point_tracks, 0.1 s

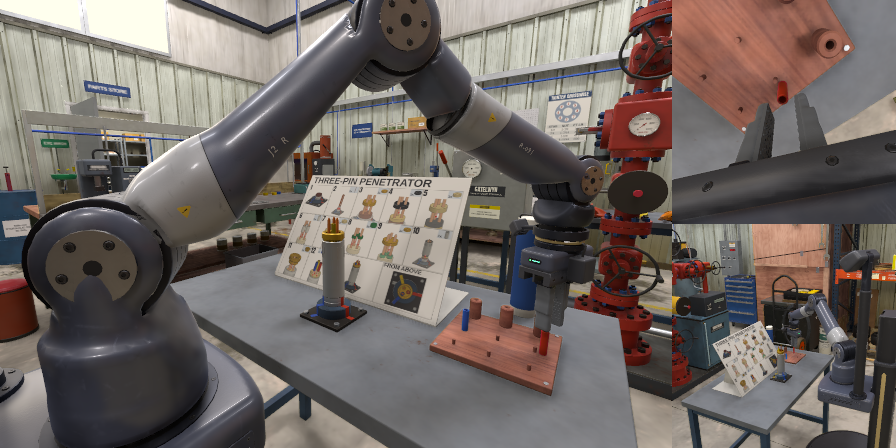R 344 154 502, 1 98 18, 89 -9 44, 23. Base. Camera 319, -1 -98 -18
0: (557.0, 246.3, 0.480)
1: (540.3, 321.6, 0.492)
2: (556.3, 315.5, 0.511)
base: (0.000, 0.000, 0.000)

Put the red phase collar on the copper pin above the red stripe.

0: (556.8, 256.8, 0.482)
1: (540.2, 331.5, 0.494)
2: (555.9, 324.9, 0.514)
